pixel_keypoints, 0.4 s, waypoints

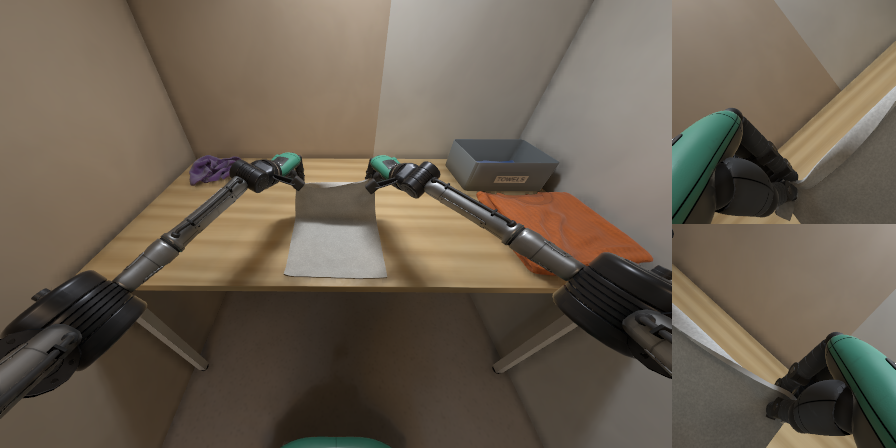R 106 -128 689, -17 31 94, -28 -93 25, 0, tips 17 42 126, 22 54 127, 2 48 124, -13 47 121, -28 49 109. L -109 -136 691, 17 31 94, -30 92 -25, 0, tips 11 -39 125, 18 -51 126, 3 -52 128, -13 -47 122, -28 -49 109. Base. Head 0 34. Camera 504, 0 -75 -66

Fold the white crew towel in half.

R548404509534441508532433507t505547472i497470485m503490494l500501500 L449400508464437507466429506t507474490i502515494m502512494r500499500l500499500 B500500500
